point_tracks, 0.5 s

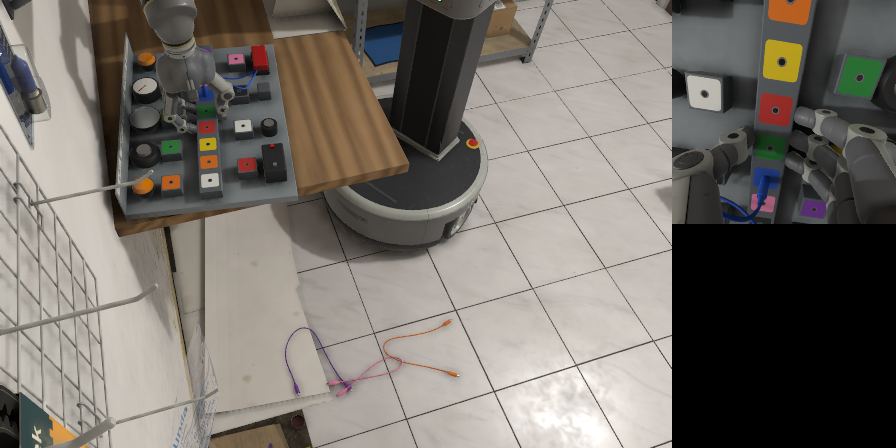R -295 -235 1252, 0 56 83, -97 22 -14, 37, tips 0 -45 177, 30 19 175, 0 15 175, -30 13 173. Base. Camera 1806, 3 -57 -82
0: (186.1, 70.8, 1.153)
1: (211.4, 111.5, 1.256)
2: (184.8, 116.6, 1.248)
3: (0.000, -0.045, 0.177)
4: (0.030, 0.019, 0.175)
5: (0.000, 0.015, 0.175)
6: (-0.030, 0.013, 0.173)
base: (0.000, 0.000, 0.000)

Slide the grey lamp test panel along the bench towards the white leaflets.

0: (177.6, 70.5, 1.163)
1: (200.2, 110.9, 1.266)
2: (180.8, 115.2, 1.260)
3: (0.000, 0.005, 0.158)
4: (0.030, 0.008, 0.171)
5: (0.000, 0.007, 0.171)
6: (-0.030, 0.008, 0.171)
base: (0.000, 0.000, -0.001)
